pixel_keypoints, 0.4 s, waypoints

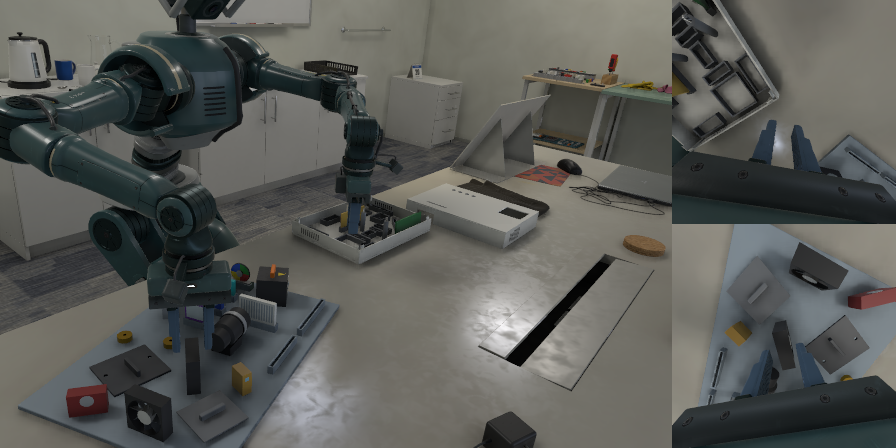R -213 173 808, -7 92 39, -96 4 -27, 34. L 36 3 1188, -8 92 40, 6 40 -91, 22. Base. Camera 578, 7 -92 -40

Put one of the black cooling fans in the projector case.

R354588511375689511339694512 L521422500516506500515495500 B500500500
